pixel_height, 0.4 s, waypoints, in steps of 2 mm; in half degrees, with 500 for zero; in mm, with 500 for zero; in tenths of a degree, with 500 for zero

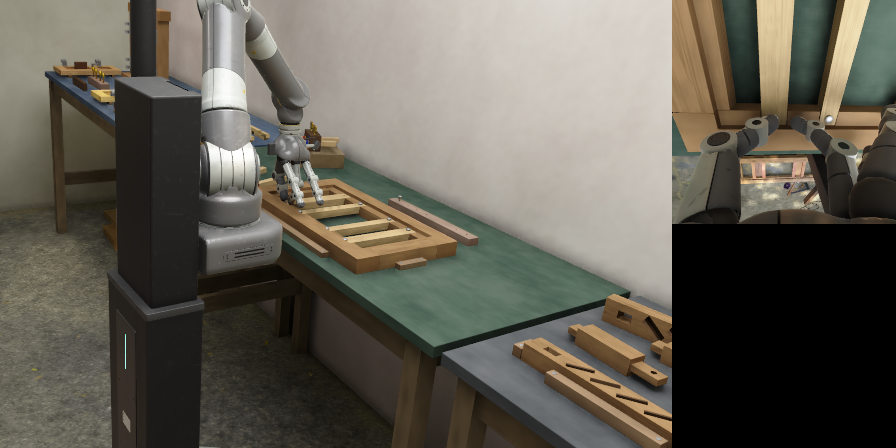R -81 627 1926, 4 100 -6, 55 -7 -83, 15, tips 0 -19 174, 30 123 158, 0 19 178, -30 123 158. Base. Camera 1584, 3 34 94, 100 -9 0

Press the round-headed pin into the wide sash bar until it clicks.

R287199473500500500506t500494504i500500500m500500500r500500500 B500500499
